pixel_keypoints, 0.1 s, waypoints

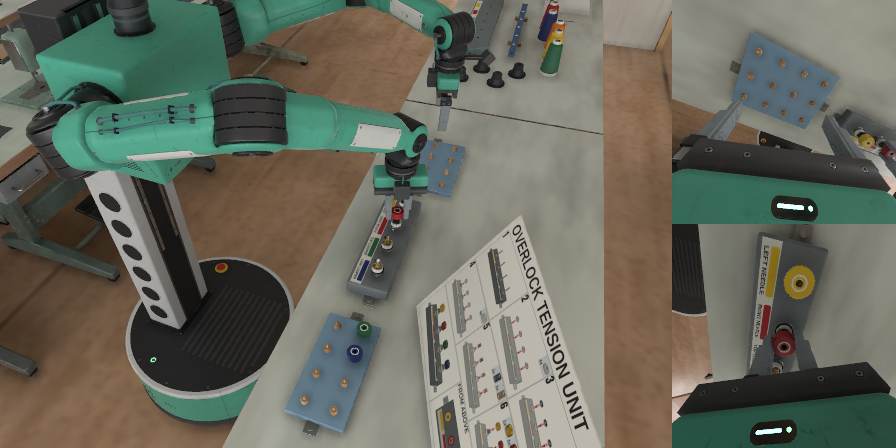R 137 -25 1116, 2 72 70, 100 -3 0, 27. L 264 -279 1245, 1 71 70, -10 70 -71, 110. Base. Camera 848, -2 -71 -70

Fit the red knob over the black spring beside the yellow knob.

R563419502547476509572486493 L610267499605355500602313499 B500500500
